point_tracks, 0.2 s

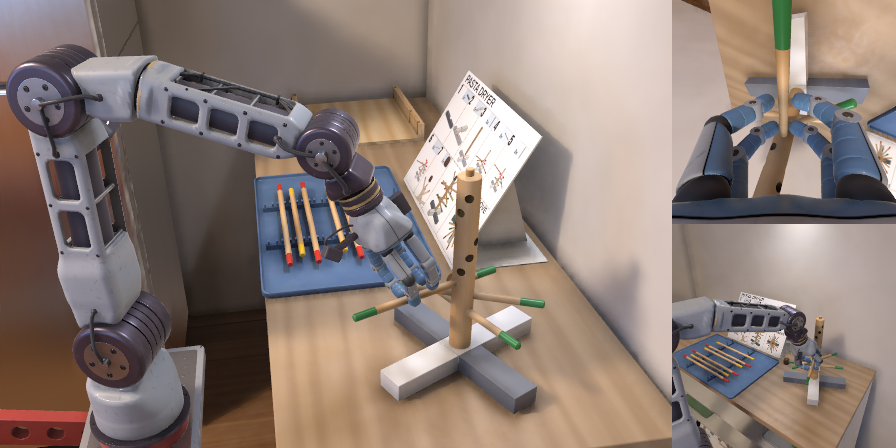R 116 91 999, 50 79 36, -39 -16 91, 18, tips 18 -18 146, 18 17 146, -18 13 146, -18 -14 146. Camera 722, -4 -88 -48
0: (375.0, 220.5, 0.957)
1: (421.3, 288.8, 0.982)
2: (408.3, 282.4, 1.017)
3: (0.018, -0.018, 0.146)
4: (0.018, 0.017, 0.146)
5: (-0.018, 0.013, 0.146)
6: (-0.018, -0.014, 0.146)

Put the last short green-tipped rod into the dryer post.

0: (359.1, 226.0, 0.950)
1: (406.4, 294.9, 0.974)
2: (393.2, 288.0, 1.011)
4: (0.018, 0.018, 0.147)
5: (-0.018, 0.017, 0.147)
6: (-0.018, -0.017, 0.146)
